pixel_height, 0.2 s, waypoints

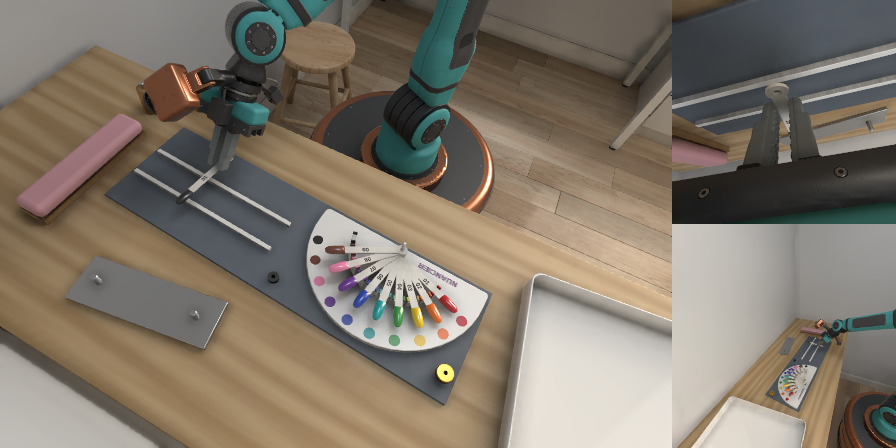R -166 590 509, -31 82 -48, 84 0 -55, 11. Camera 653, 6 84 54, 100 -7 0

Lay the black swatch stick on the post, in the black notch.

R246158108500535500496
